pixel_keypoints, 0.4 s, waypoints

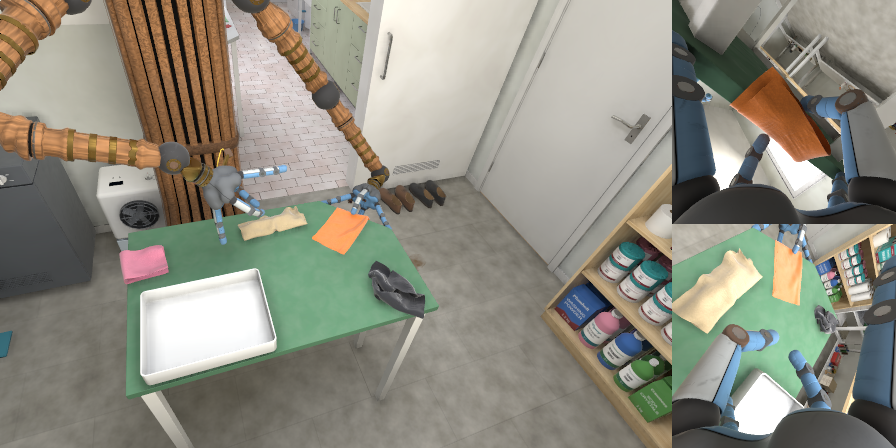R -239 -50 1150, 62 41 67, 44 52 -73, 28, tips 0 -24 179, 144 0 160, 0 24 179, -146 0 158. L 69 -22 1506, -44 70 -56, -4 61 79, 72, tips 0 45 179, 143 0 160, 0 -46 179, -146 0 158. Base. Camera 1860, 9 -70 -70

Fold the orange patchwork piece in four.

R389446499417467503423481497t500499500i503500497m500500500r500500500 L529459502517497498518478506t500492500i503500498m500508500r499499499
